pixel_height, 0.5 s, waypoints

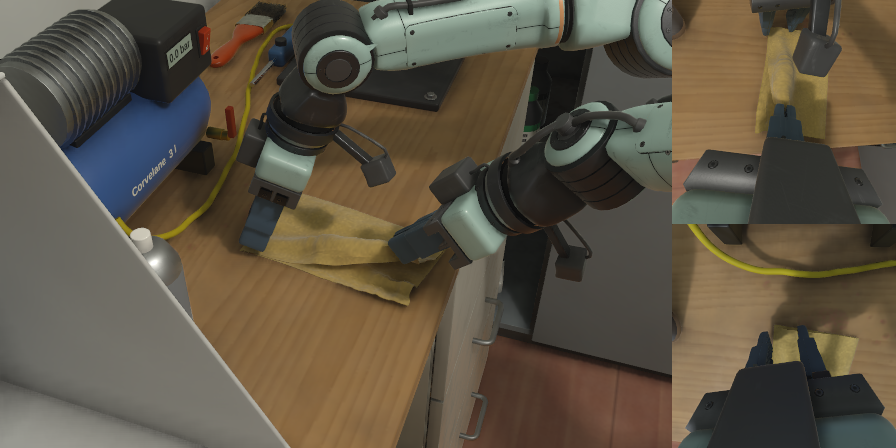R -91 511 628, -37 93 5, 13 0 99, 35. L 61 490 567, -60 71 37, 53 0 85, 2. Camera 541, -1 63 77, 100 2 0

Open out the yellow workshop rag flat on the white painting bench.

R259223030501500500500 L412225067499500500502
